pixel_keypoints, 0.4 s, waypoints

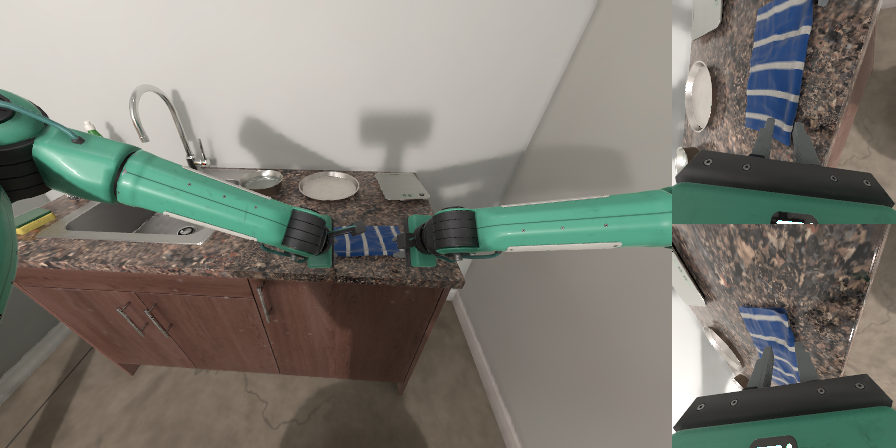R 161 60 622, -24 22 95, 0 97 -22, 29. L -9 61 616, 24 22 95, 1 97 -23, 26. Camera 1381, 0 -80 -61

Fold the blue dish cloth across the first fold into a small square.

R579508481560512491556543479 L454493506482533472481508488
